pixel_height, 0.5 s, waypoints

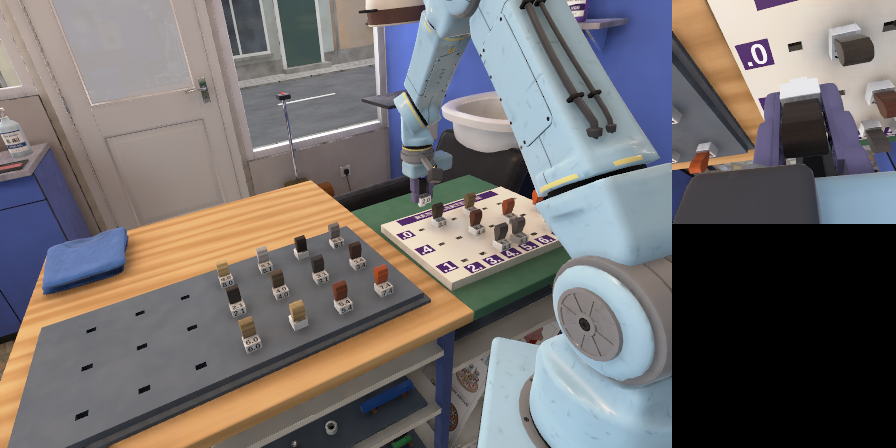R 143 383 794, 0 100 1, 91 0 41, 25. Base. Camera 495, -5 48 88, 99 10 0

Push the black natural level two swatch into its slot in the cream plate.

R417220048500500500475 B500500500
